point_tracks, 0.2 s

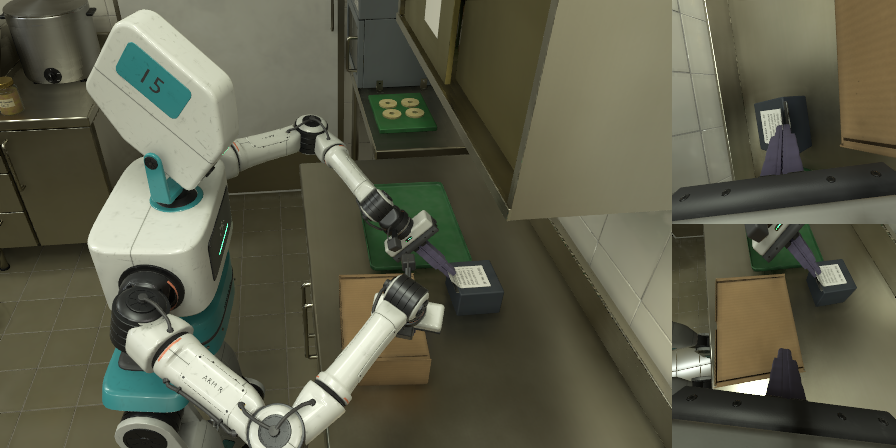R 153 220 1216, 14 38 92, 97 16 -21, 0. L 279 116 1436, 71 61 35, -70 61 37, 0. Base. Camera 1916, 0 -79 -61
0: (407.0, 315.0, 1.106)
1: (403.5, 327.4, 1.218)
2: (413.0, 329.3, 1.214)
10: (415.8, 240.7, 1.394)
11: (444.9, 272.3, 1.439)
12: (451.3, 267.6, 1.432)
base: (0.000, 0.000, 0.000)

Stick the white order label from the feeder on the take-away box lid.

0: (407.1, 315.1, 1.106)
1: (403.6, 327.4, 1.219)
2: (413.1, 329.3, 1.214)
10: (416.2, 240.7, 1.394)
11: (445.5, 272.2, 1.439)
12: (451.8, 267.5, 1.432)
